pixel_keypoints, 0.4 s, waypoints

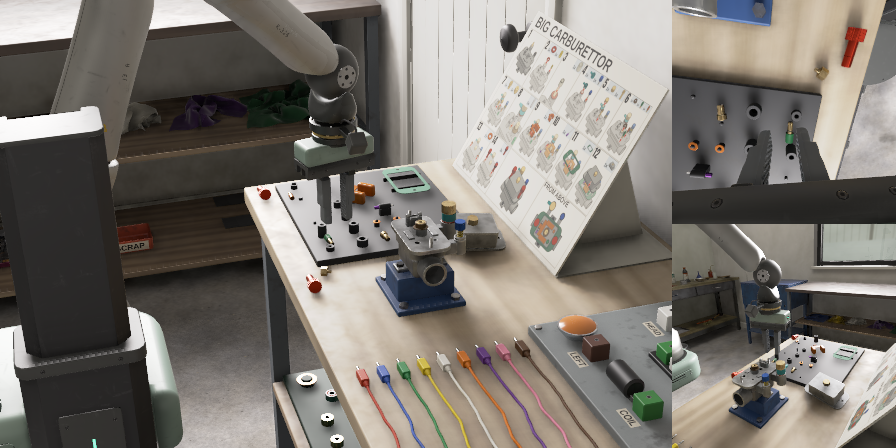R 1 -18 1694, 3 90 44, -89 23 -40, 24. Camera 1649, -3 -90 -44

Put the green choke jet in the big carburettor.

R488389515504493513477500517
